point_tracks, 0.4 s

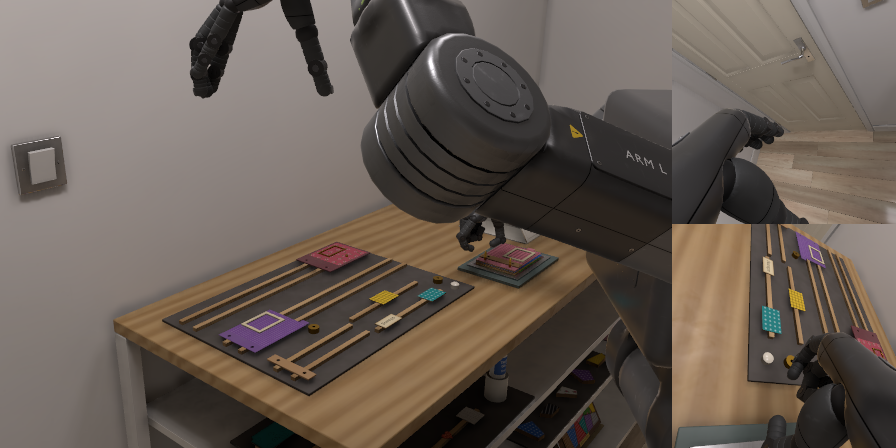R 309 57 1496, 3 96 29, -91 14 -38, 25, tips 17 19 107, 17 74 108, 6 44 74, -10 40 66, -21 39 59. L -71 -142 710, 0 94 35, 100 3 -8, 96, tips 15 12 123, 21 -106 124, 4 -106 125, -13 -107 122, -28 -104 102. Base. Camera 646, 0 -94 -35
0: (482.2, 195.3, 1.461)
1: (489.1, 248.2, 1.504)
2: (471.5, 251.5, 1.487)
3: (0.017, 0.019, 0.107)
4: (0.017, 0.074, 0.108)
5: (0.006, 0.044, 0.074)
6: (-0.010, 0.040, 0.066)
7: (-0.021, 0.039, 0.059)
10: (260.9, -44.7, 0.668)
11: (322.1, 83.3, 0.705)
12: (208.7, 81.5, 0.715)
13: (0.015, 0.012, 0.123)
14: (0.021, -0.106, 0.124)
15: (0.004, -0.106, 0.125)
16: (-0.013, -0.107, 0.122)
17: (-0.028, -0.104, 0.102)
base: (0.000, 0.000, 0.000)

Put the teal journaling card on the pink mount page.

0: (471.0, 198.5, 1.435)
1: (478.1, 253.4, 1.473)
2: (457.2, 254.1, 1.469)
6: (-0.010, 0.041, 0.066)
10: (261.1, -45.2, 0.668)
11: (322.3, 83.0, 0.705)
12: (208.9, 81.0, 0.715)
